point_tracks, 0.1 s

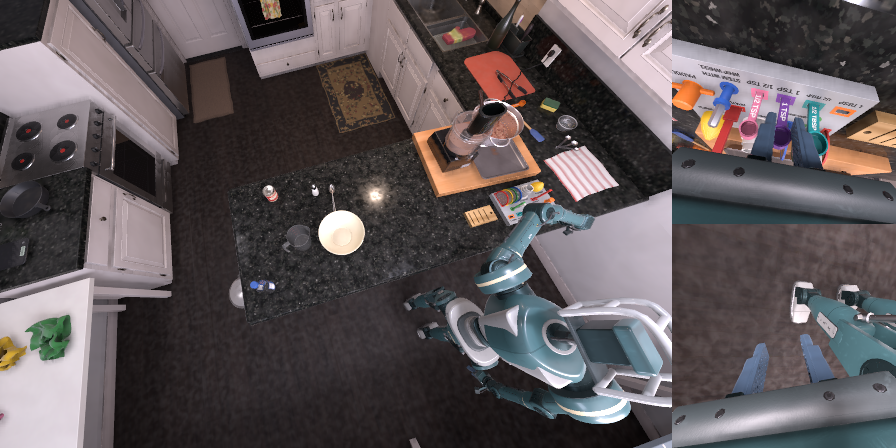R 866 939 1431, -14 13 98, -61 -79 1, 40. L 1092 -62 1214, -13 -25 96, -96 28 -5, 20. Base. Camera 2173, -4 -33 -94
0: (485.7, 380.6, 1.313)
1: (473.5, 373.8, 1.430)
2: (467.7, 366.2, 1.431)
10: (560.8, 216.5, 1.099)
11: (533.2, 212.6, 1.213)
12: (539.9, 210.6, 1.215)
base: (0.000, 0.000, 0.000)

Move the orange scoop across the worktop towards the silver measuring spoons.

0: (485.6, 380.6, 1.313)
1: (473.5, 373.8, 1.430)
2: (467.6, 366.2, 1.431)
10: (566.2, 217.7, 1.076)
11: (537.5, 213.7, 1.190)
12: (544.4, 211.6, 1.192)
